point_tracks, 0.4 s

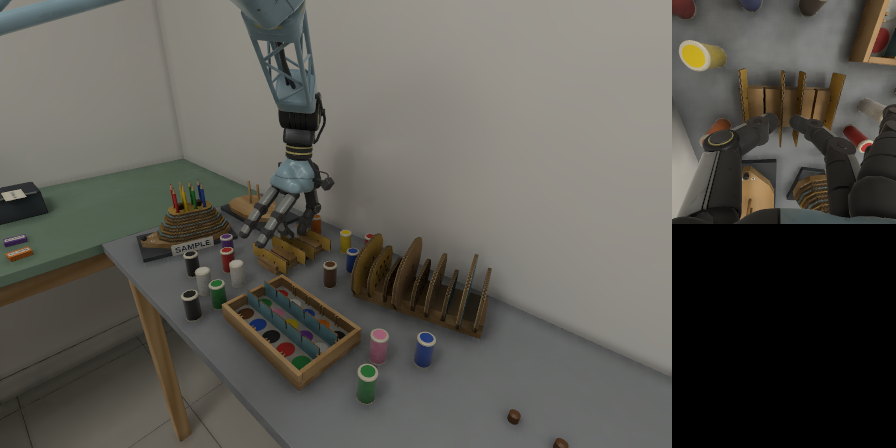R -97 12 860, -8 92 39, -68 23 -70, 14, tips 0 -19 176, 30 124 157, 0 18 178, -30 125 156. Base. Camera 477, 2 -89 -45
0: (296.9, 180.4, 0.813)
1: (300.1, 226.4, 0.871)
2: (289.6, 229.8, 0.848)
3: (0.000, -0.019, 0.176)
4: (0.030, 0.124, 0.157)
5: (0.000, 0.018, 0.178)
6: (-0.030, 0.125, 0.156)
base: (0.000, 0.000, 0.000)

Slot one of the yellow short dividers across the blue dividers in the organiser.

0: (296.8, 180.4, 0.813)
1: (299.3, 226.6, 0.870)
2: (290.4, 229.5, 0.850)
3: (0.000, -0.017, 0.176)
4: (0.030, 0.125, 0.157)
5: (0.000, 0.014, 0.178)
6: (-0.030, 0.125, 0.157)
